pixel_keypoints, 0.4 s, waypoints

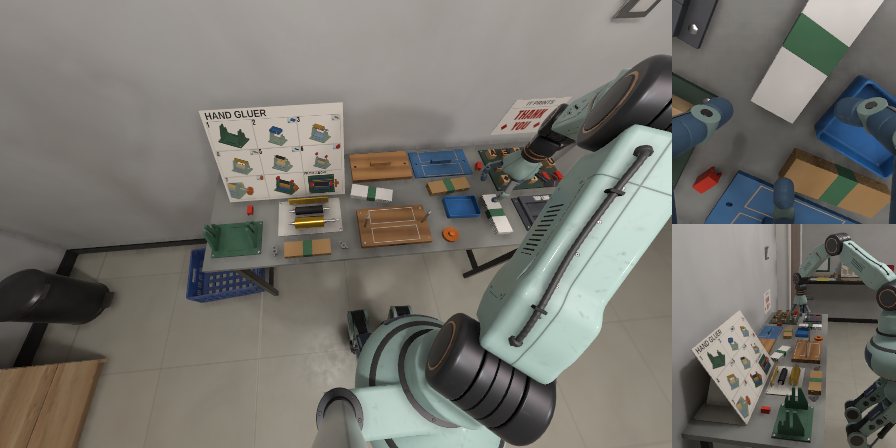R 545 -124 757, 0 44 90, -99 11 -5, 83, tips 0 -50 147, 43 25 147, -43 24 147. Base. Camera 703, 0 -44 -90

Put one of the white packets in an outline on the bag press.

R690426476677458479647462480t500500500i500500500m500500500 B500500500
